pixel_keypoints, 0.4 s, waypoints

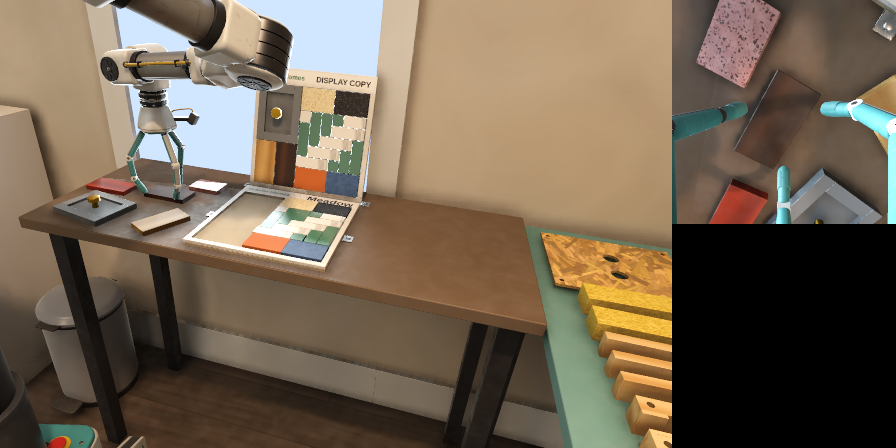R -416 -89 1087, -5 88 47, -30 43 -85, 90, tips 0 -51 200, 44 26 199, -45 26 200. Base. Camera 477, 5 -88 -47

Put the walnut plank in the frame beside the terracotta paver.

R325383507345440509316466504t500500500i500500500m500500500 B500500500
